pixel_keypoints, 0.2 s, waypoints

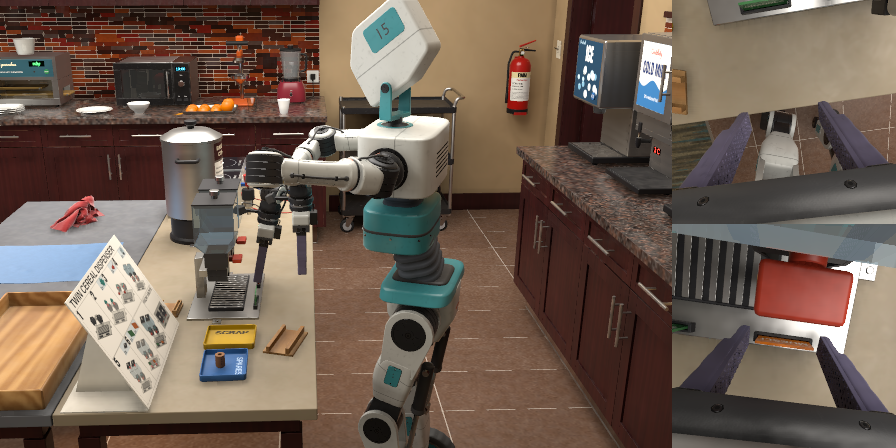R -236 149 2266, -19 93 31, -4 -32 95, 80. L -96 114 2107, 1 94 33, -4 -33 94, 80. Base. Camera 1713, 0 -95 -32

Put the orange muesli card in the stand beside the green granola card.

R429508497 B500500500
